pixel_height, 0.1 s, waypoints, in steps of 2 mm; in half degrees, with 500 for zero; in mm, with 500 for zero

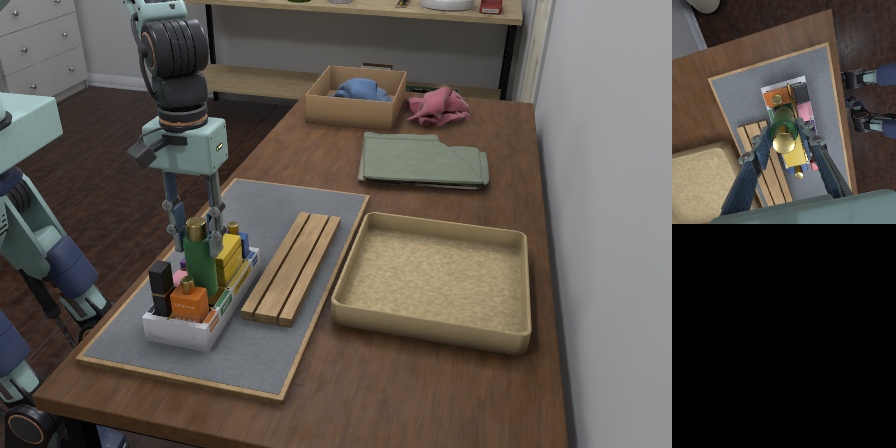R -196 479 764, 0 100 0, -97 0 24, 42. Camera 1420, 1 51 86, 100 -2 0

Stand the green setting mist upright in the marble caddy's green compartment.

R198246463500500500496
